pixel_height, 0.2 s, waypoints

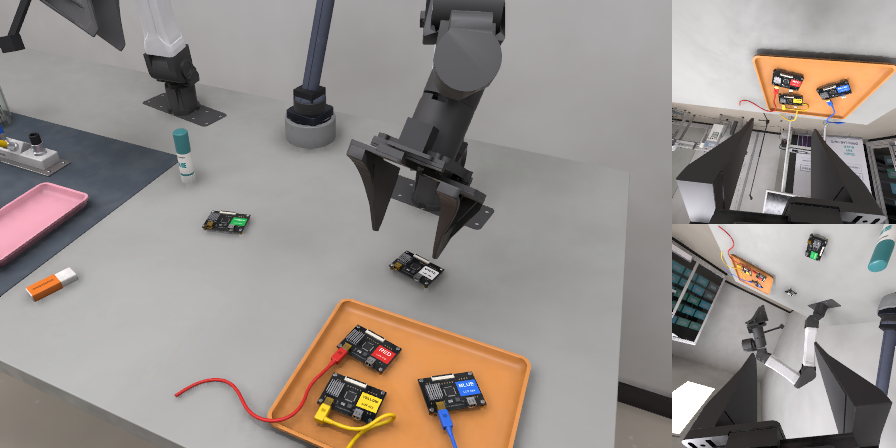R -313 252 748, 82 46 -35, 6 54 84, 75. L 83 386 486, -37 80 -47, 80 3 -59, 75. Camera 531, 0 61 80, 100 0 0

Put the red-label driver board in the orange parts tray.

R103035279500500500500 L408231147
